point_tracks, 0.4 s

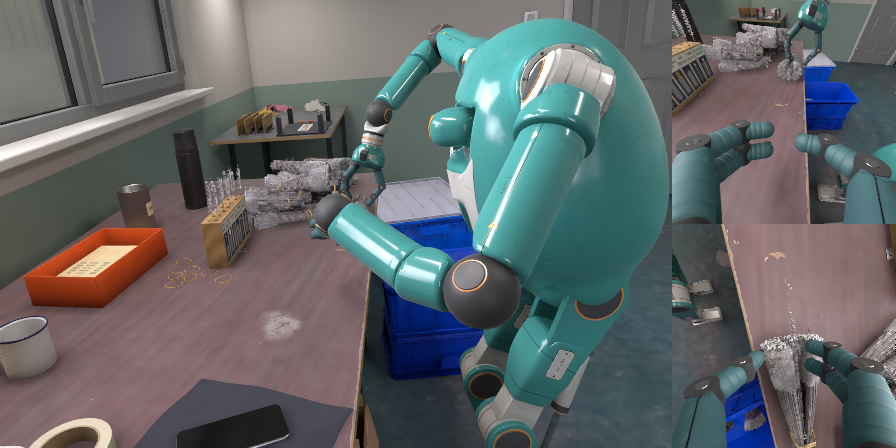R 66 -72 1434, -22 97 14, -95 -24 19, 44, tips 0 -31 146, 12 31 147, -12 30 147. L 12 12 1096, 5 11 99, 100 -6 -5, 20, tips 0 19 130, 12 -18 131, -12 -18 131. Base. Camera 1273, -8 -93 -35
0: (368.5, 154.2, 1.417)
1: (369.8, 199.6, 1.427)
2: (347.6, 194.2, 1.440)
3: (0.000, -0.031, 0.146)
4: (0.012, 0.031, 0.147)
5: (-0.012, 0.030, 0.147)
10: (338.0, 222.1, 0.977)
11: (350.1, 228.1, 1.095)
12: (331.3, 229.2, 1.097)
13: (0.000, 0.019, 0.130)
14: (0.012, -0.018, 0.131)
15: (-0.012, -0.018, 0.131)
base: (0.000, 0.000, 0.000)

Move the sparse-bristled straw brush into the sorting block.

0: (347.9, 153.0, 1.379)
1: (357.1, 197.1, 1.406)
2: (340.6, 196.9, 1.415)
3: (0.000, -0.021, 0.146)
4: (0.012, 0.021, 0.147)
5: (-0.012, 0.021, 0.147)
10: (337.8, 222.1, 0.977)
11: (349.9, 228.1, 1.095)
12: (331.2, 229.2, 1.097)
13: (0.000, 0.020, 0.130)
14: (0.012, -0.017, 0.131)
